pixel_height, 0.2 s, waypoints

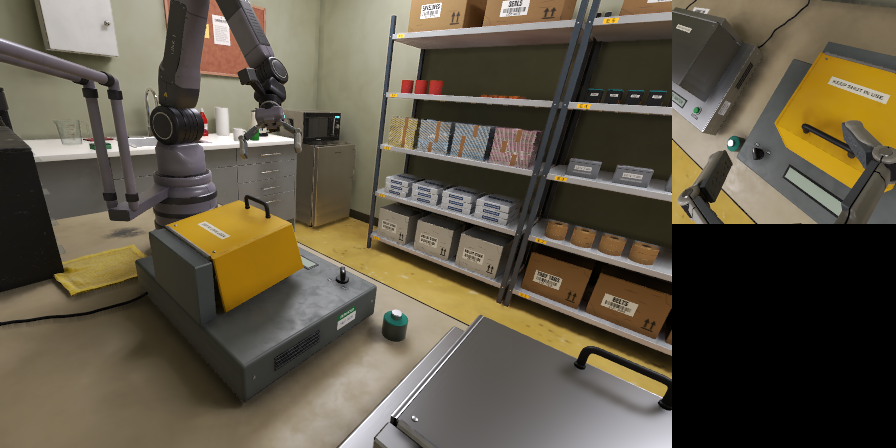R -117 110 631, 13 70 -70, -98 18 -1, 92. Camera 436, 2 36 93, 100 -6 0

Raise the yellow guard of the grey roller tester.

R264173288509553509500
